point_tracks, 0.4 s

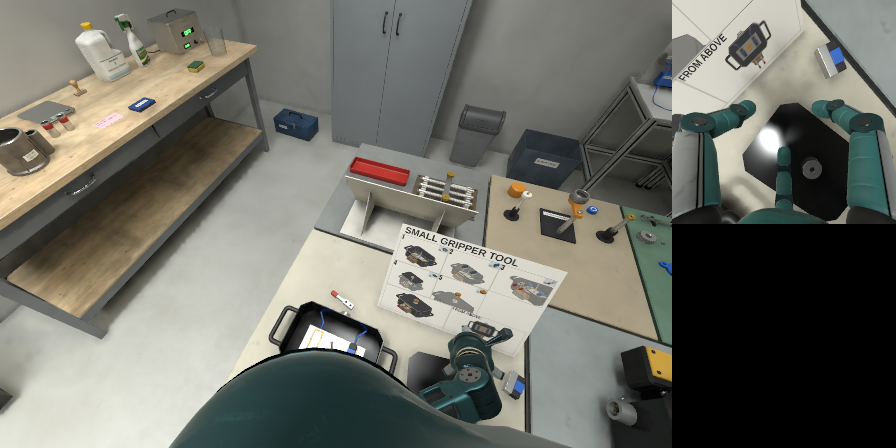R 346 350 718, 38 47 79, -7 87 -49, 75, tips 0 -46 153, 39 23 153, -40 23 153. Base. Head -12 52. Camera 889, 0 -62 -79
0: (469.3, 354.0, 0.623)
1: (466.2, 338.9, 0.741)
2: (472.3, 379.8, 0.695)
3: (0.000, -0.046, 0.153)
4: (0.039, 0.023, 0.153)
5: (-0.040, 0.023, 0.153)
base: (0.000, 0.000, 0.000)
head: (-0.210, 0.907)

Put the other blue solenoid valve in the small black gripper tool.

0: (529.6, 360.2, 0.611)
1: (506.9, 346.6, 0.734)
2: (513.7, 388.2, 0.684)
4: (0.040, 0.023, 0.153)
head: (-0.213, 0.909)
